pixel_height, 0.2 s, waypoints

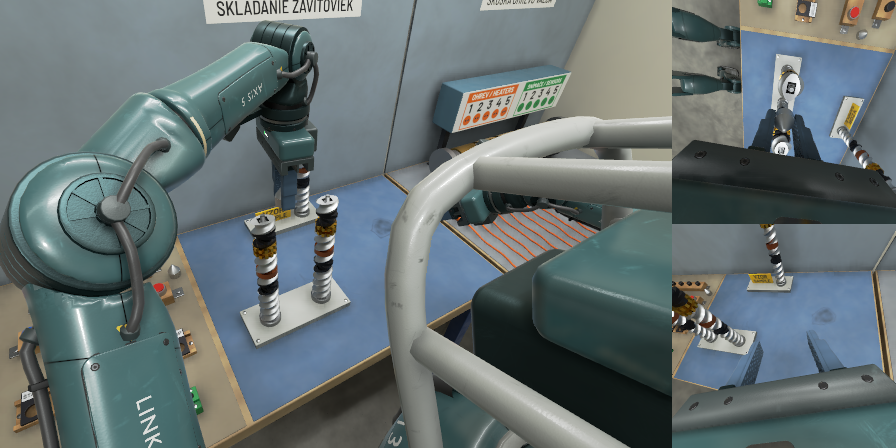R 224 426 567, -60 64 48, 63 0 78, 62. L -58 333 456, 0 100 -2, -44 1 90, 25. Base. Camera 651, 5 64 76, 100 -7 0

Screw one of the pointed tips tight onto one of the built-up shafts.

R432208225 L274197317500500500475 B500500500
